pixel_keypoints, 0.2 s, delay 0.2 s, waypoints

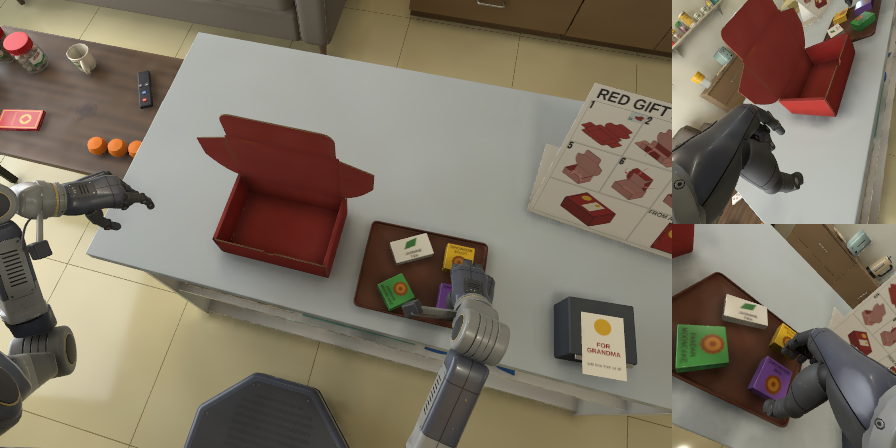R 234 142 900, 5 39 92, 24 -90 37, 72, tips 15 3 124, 21 90 125, 4 91 125, -12 91 121, -28 93 108. L -403 -18 896, 17 32 93, -85 52 -2, 41, tips 15 -8 124, 15 -85 125, 7 -44 74, -10 -40 66, -21 -39 59. Base. Camera 952, -4 -39 -92

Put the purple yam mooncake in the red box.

R626587532609644528617577529t500500500i500499500m500500500r500500500l500500500 L256449501283497501311471500t500500500i499501500m500500499r500500499l500500499 B500500500
